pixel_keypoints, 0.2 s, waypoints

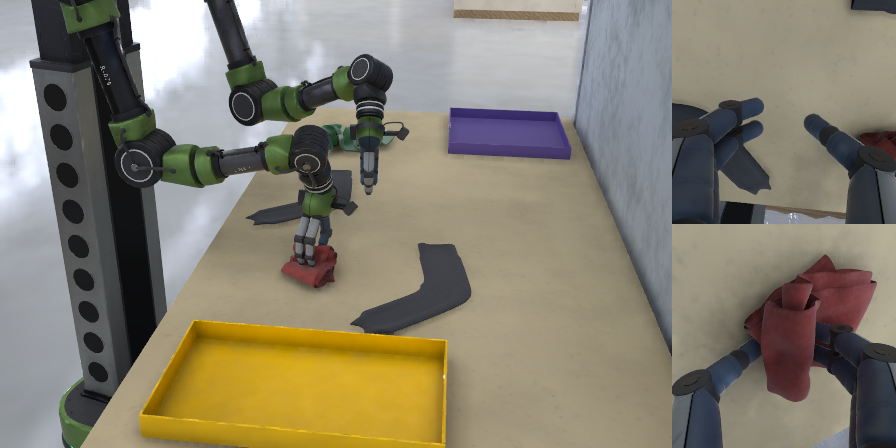R -46 66 1601, -11 98 19, -40 14 -91, 39, tips 0 -27 145, 12 29 146, -12 29 146. L 73 -91 1715, 0 91 42, -5 42 -90, 37, tips 0 27 145, 12 -27 147, -12 -26 146. Base. Camera 1571, 0 -90 -43

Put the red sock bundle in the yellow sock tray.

R483463502481547496471551500t500504500i500496500m500495500 L532360500531443502532431498t500500500i500499500 B500500500
